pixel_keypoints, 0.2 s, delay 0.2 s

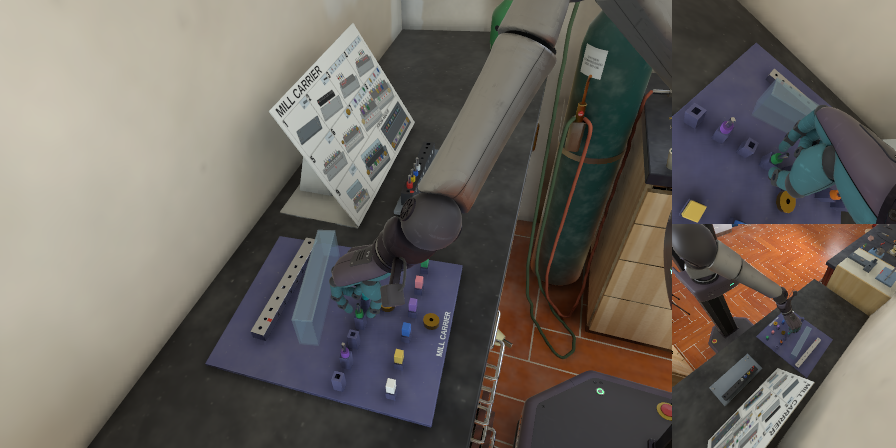R 38 140 759, 13 72 68, -94 -13 32, 12, tips 15 28 125, 15 66 126, 7 44 74, -10 40 66, -21 39 59. Base. Camera 673, -13 -72 -68

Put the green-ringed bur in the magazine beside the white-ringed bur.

R514552501529627503516623499t500506500i500494500m500500500r500500500l500500500 B500500500
